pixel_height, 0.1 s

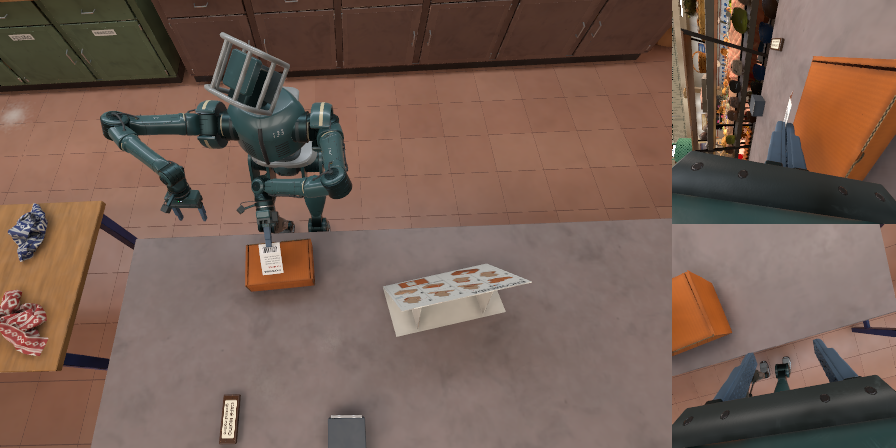R -578 1200 589, -1 96 -27, -100 0 5, 79. L -294 1229 490, 9 44 -89, -5 90 44, 0. Base. Camera 1414, -4 91 42, 100 4 0

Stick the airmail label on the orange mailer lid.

R202229209501496497460 L270246143491502499501 B500500500
